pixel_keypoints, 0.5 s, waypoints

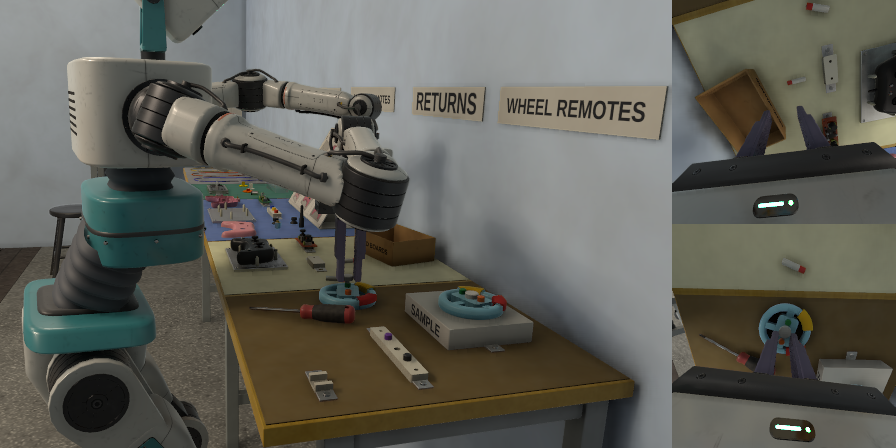R 24 93 1087, -4 98 21, 99 0 17, 21. L 58 -13 1386, -4 98 22, -98 1 -21, 48. Base. Camera 379, 4 -98 -22

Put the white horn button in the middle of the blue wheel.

R515488495506582498517583492 L525415500 B500500500
